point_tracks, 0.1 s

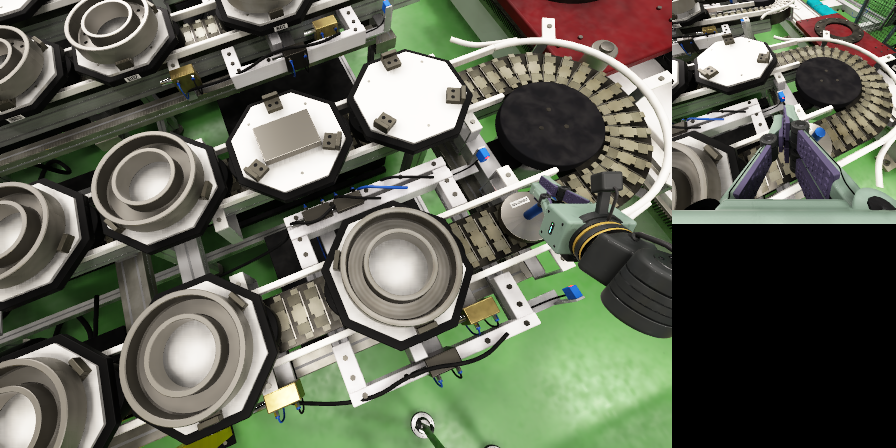R 346 -55 544, 7 -51 86, 100 1 -7, 0. Camera 1575, -5 -33 -94
0: (582.5, 227.5, 0.442)
1: (534.3, 190.1, 0.545)
2: (546.7, 190.1, 0.544)

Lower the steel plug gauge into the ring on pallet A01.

0: (584.7, 230.3, 0.447)
1: (524.4, 192.7, 0.552)
2: (561.2, 192.8, 0.548)
